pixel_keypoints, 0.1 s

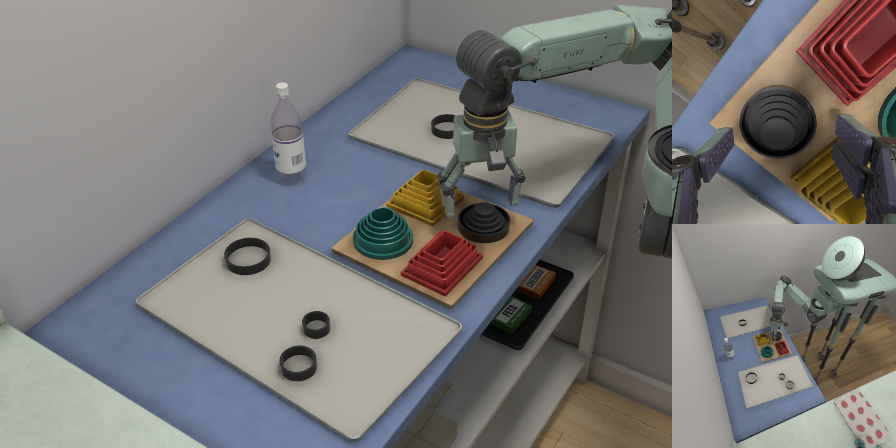R 228 -36 1337, 6 78 62, -99 11 -3, 91. Base. Camera 883, -6 -78 -62

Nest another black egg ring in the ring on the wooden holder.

R624348484658444482587450488 B500500500
